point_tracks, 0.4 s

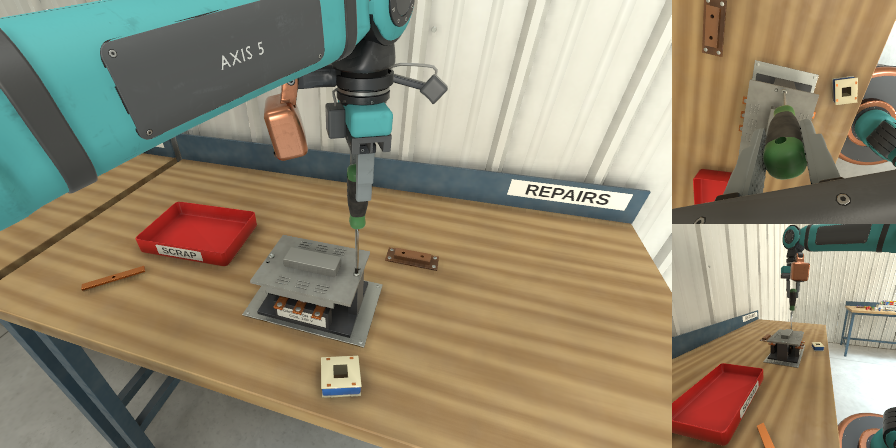R 35 -55 498, 2 81 59, 14 58 -80, 31. Base. Camera 515, -2 -81 -59
0: (362.1, 97.4, 0.427)
1: (356.4, 175.3, 0.518)
2: (363.4, 193.1, 0.477)
base: (0.000, 0.000, 0.000)

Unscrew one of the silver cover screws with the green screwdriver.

0: (362.2, 92.2, 0.422)
1: (363.1, 173.3, 0.509)
2: (356.1, 187.9, 0.476)
